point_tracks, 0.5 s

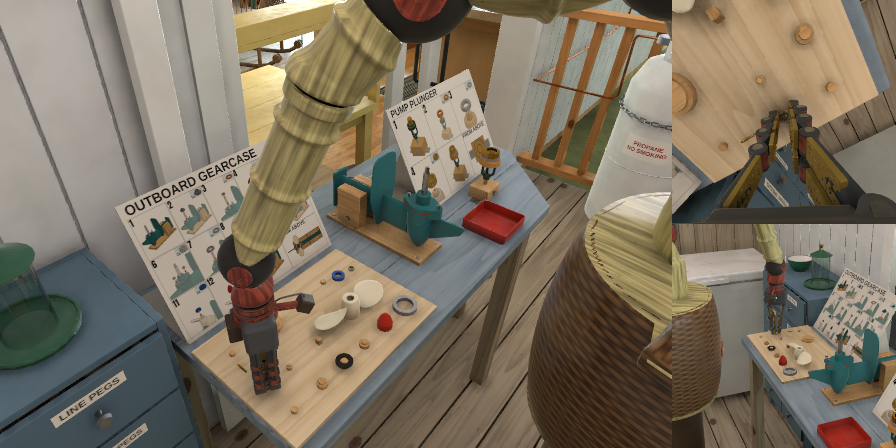R -124 271 850, 1 80 60, 32 57 -76, 11. Base. Camera 764, 0 -80 -60
0: (257.5, 331.4, 0.778)
1: (262.9, 369.8, 0.862)
2: (266.5, 384.0, 0.839)
base: (0.000, 0.000, 0.000)

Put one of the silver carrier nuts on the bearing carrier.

0: (258.1, 318.6, 0.767)
1: (263.8, 359.8, 0.849)
2: (267.2, 371.7, 0.829)
